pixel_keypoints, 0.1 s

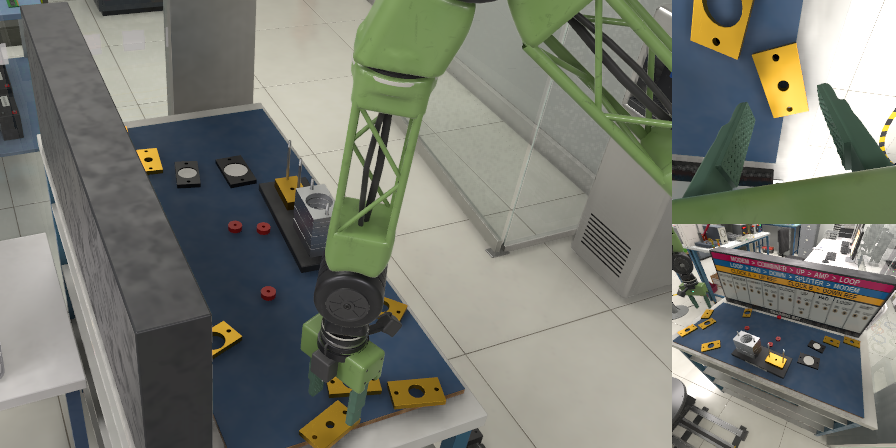R -3 261 1135, -9 78 61, 73 47 -49, 62. Base. Camera 973, 9 -78 -62

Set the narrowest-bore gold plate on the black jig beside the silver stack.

R505687503477746503518795503 B500500500
